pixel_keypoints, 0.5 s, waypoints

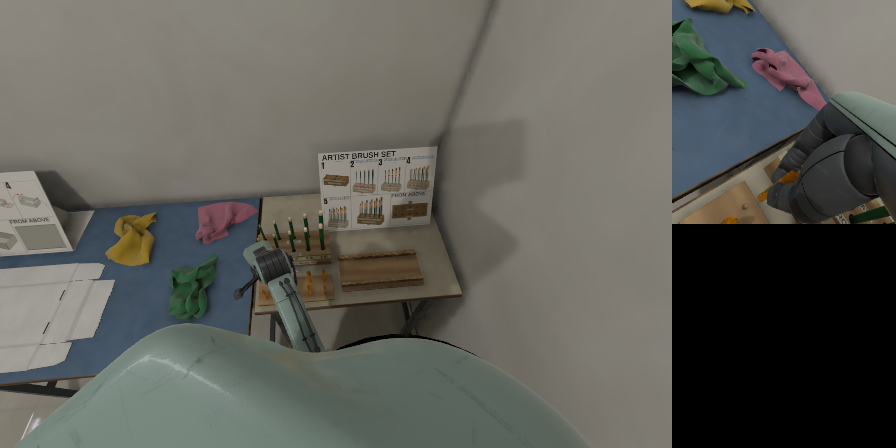R -231 153 892, -1 57 82, -55 -69 47, 0, tips 19 47 149, 22 66 150, 8 53 79, -13 51 70. Base. Head 40 54. Camera 1677, 0 -58 -81

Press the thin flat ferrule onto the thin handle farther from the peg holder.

R419458415429501426428492428t501506498i501494498m500500500r500500500 B500500500 E499500
